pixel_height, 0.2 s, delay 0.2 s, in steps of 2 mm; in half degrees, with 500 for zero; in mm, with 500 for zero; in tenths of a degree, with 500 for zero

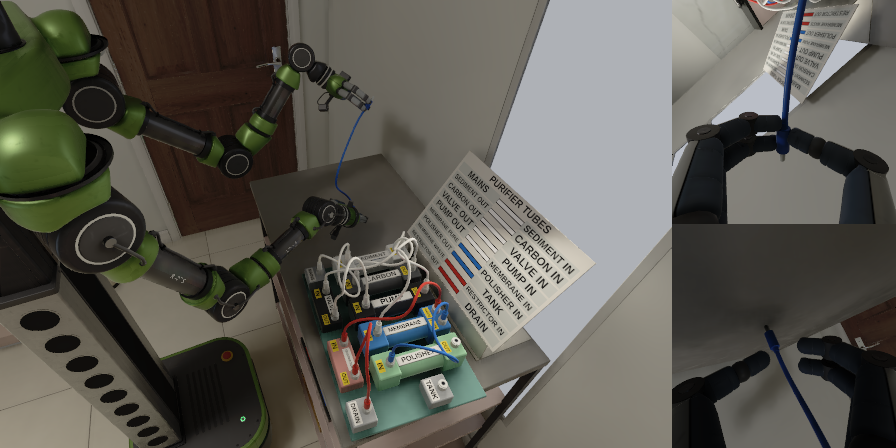R 45 855 947, 9 56 82, -92 -26 28, 27, tips 0 -23 130, 12 21 131, -12 21 131. L 96 504 977, 74 23 -63, 34 69 64, 5, tips 0 11 126, 12 -10 130, -12 -12 130. Base. Camera 1757, 1 70 72, 100 -1 0

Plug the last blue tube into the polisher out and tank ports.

R352206442504501498499t500500500i500500500m500500500 L368107626500500500495t500485489i500514492m500515492 B500500500
